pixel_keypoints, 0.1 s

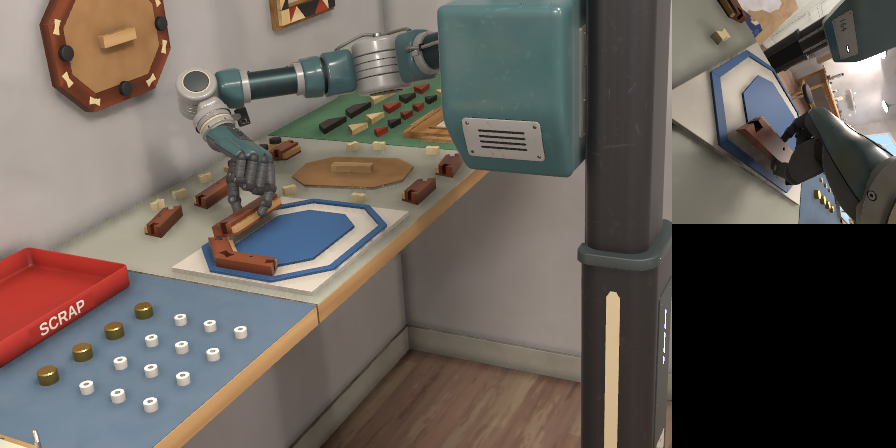R -140 -25 1510, -1 100 -4, 85 -1 -53, 18, tips 15 24 124, 16 69 125, 7 45 62, -10 43 56, -22 42 51. Base. Camera 577, -9 -92 -38

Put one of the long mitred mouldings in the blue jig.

R416374502408484500419483505t501515497i502485496m500499501r500500500l500500500 B500500500
